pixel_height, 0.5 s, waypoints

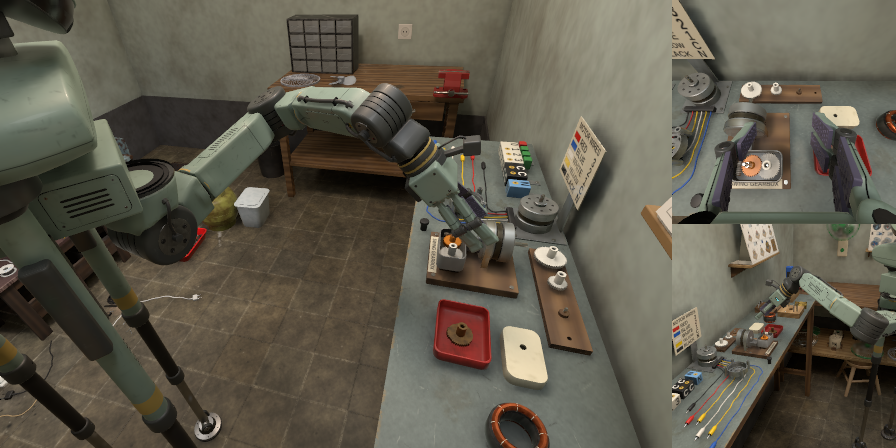R 226 373 465, 68 71 -18, -26 1 -96, 69. Base. Camera 524, -2 62 79, 100 4 0

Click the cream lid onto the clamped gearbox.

R532318094501499505542 B500500500
